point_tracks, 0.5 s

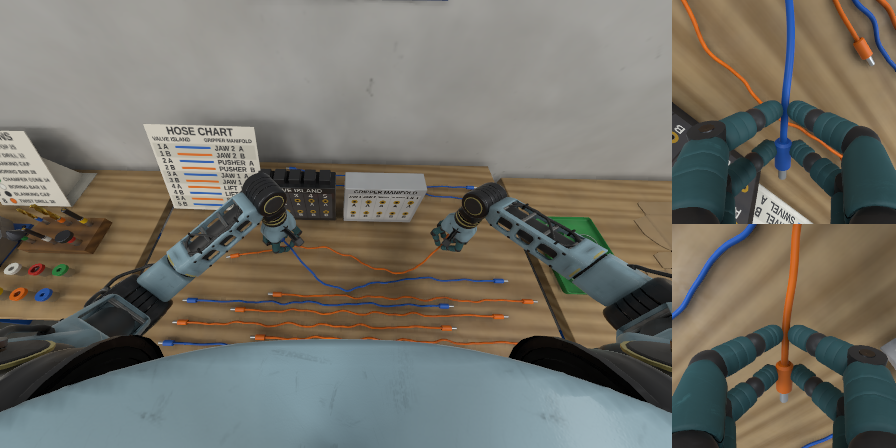R 343 55 707, 1 50 87, -72 -59 35, 3, tips 19 -8 129, 19 11 129, -19 12 130, -19 -12 130. L -146 51 644, -1 50 86, -69 62 -37, 2, tips 19 10 130, 19 -9 130, -19 -13 131, -19 12 131. Base. Head 0 60. Camera 1574, 0 -51 -86
0: (461.8, 221.4, 0.603)
1: (446.9, 242.8, 0.703)
2: (440.5, 238.3, 0.711)
3: (0.019, -0.008, 0.129)
4: (0.019, 0.011, 0.129)
5: (-0.019, 0.012, 0.130)
6: (-0.019, -0.012, 0.130)
10: (275.0, 219.3, 0.541)
11: (281.3, 243.4, 0.640)
12: (287.3, 238.3, 0.649)
13: (0.019, 0.010, 0.130)
14: (0.019, -0.009, 0.130)
15: (-0.019, -0.013, 0.131)
16: (-0.019, 0.012, 0.131)
base: (0.000, 0.000, 0.000)
head: (0.002, 1.039)

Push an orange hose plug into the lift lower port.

0: (436.3, 225.9, 0.590)
1: (424.8, 245.6, 0.693)
2: (418.3, 243.4, 0.697)
3: (0.019, 0.012, 0.118)
4: (0.019, -0.019, 0.111)
5: (-0.019, -0.021, 0.110)
6: (-0.019, 0.020, 0.110)
10: (295.3, 223.6, 0.573)
11: (298.2, 244.6, 0.675)
12: (304.7, 242.2, 0.678)
13: (0.019, -0.005, 0.123)
14: (0.019, 0.013, 0.118)
15: (-0.019, 0.011, 0.119)
16: (-0.019, -0.012, 0.119)
